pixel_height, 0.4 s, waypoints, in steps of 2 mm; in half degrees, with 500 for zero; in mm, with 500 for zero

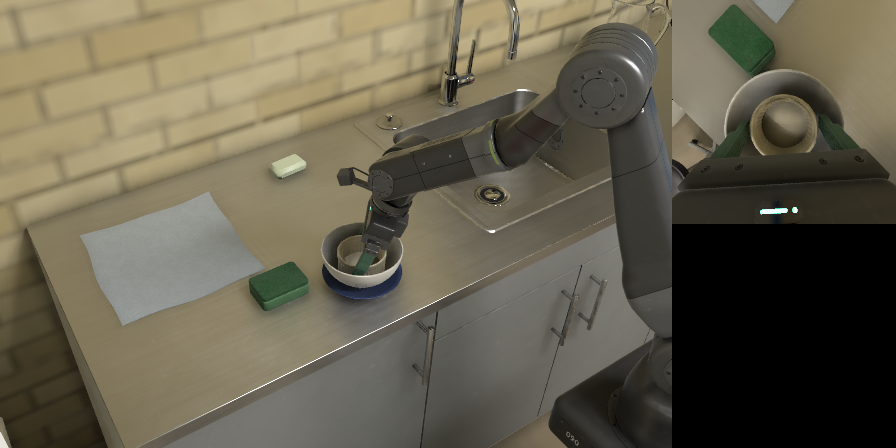R 42 861 960, -34 94 5, 15 0 99, 98. Camera 1833, 0 64 77, 100 1 0

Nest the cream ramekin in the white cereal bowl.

R374228516500500500512
